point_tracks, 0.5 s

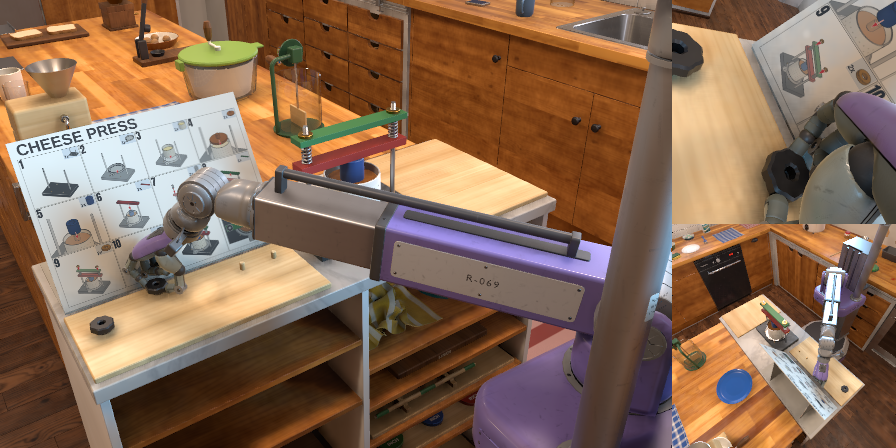R -310 118 1178, 4 86 50, -95 -13 29, 14, tips 17 23 104, 17 73 105, 7 32 77, -8 29 70, -16 30 61. Camera 698, -3 -86 -50
0: (145.9, 231.3, 1.118)
1: (166.5, 291.5, 1.173)
2: (149.6, 288.5, 1.183)
3: (0.017, 0.023, 0.104)
4: (0.017, 0.073, 0.105)
5: (0.007, 0.032, 0.077)
6: (-0.008, 0.029, 0.070)
7: (-0.016, 0.030, 0.061)

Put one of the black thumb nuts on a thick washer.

0: (145.8, 199.0, 1.094)
1: (163.2, 261.5, 1.151)
2: (153.1, 259.9, 1.157)
3: (0.017, 0.031, 0.102)
4: (0.018, 0.065, 0.103)
5: (0.007, 0.032, 0.072)
6: (-0.008, 0.028, 0.065)
7: (-0.016, 0.030, 0.057)
